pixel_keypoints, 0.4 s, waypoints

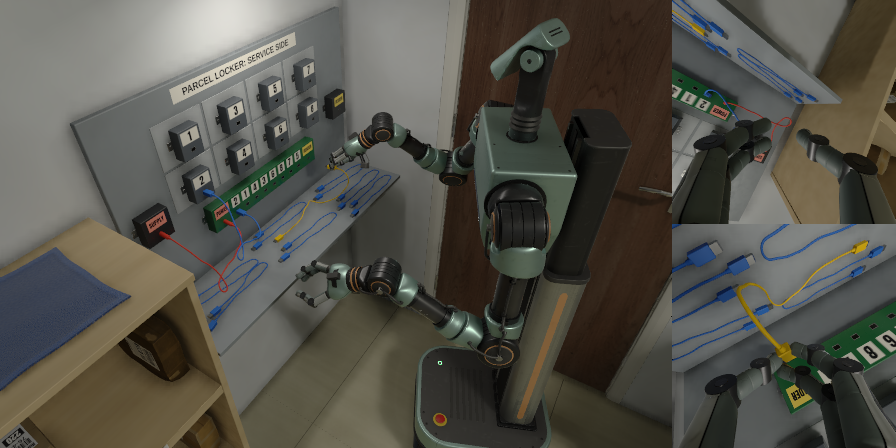R -3 -207 1632, -64 41 65, -67 11 -73, 0, tips 0 -10 145, 12 14 147, -12 -1 142. L -85 156 1208, -84 15 52, -12 89 -44, 26, tips 0 22 145, 12 -22 147, -12 -21 146. Base. Camera 1849, -5 -78 -62

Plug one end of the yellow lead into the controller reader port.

R509378517489403518485403518t500515492i500477488m500497498 L505584500464602500467577500t500500500i500500500m500500500 B500500500
